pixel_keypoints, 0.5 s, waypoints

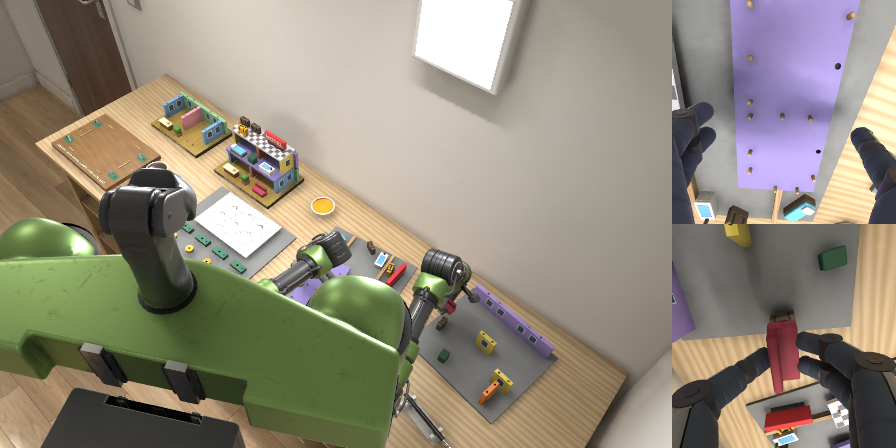R 295 209 1483, -1 65 76, -76 49 -42, 18, tips 0 -17 143, 12 18 146, -12 18 146. L -61 167 1592, 3 59 81, -86 -40 32, 117, tips 0 67 145, 12 -67 146, -12 -67 146. Base. Camera 2233, 1 -65 -76

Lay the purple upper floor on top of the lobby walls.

R616577500612612498606619502t500526487i500477490m500477490 L475565521460583519497612521t500500500i500500500m500500500
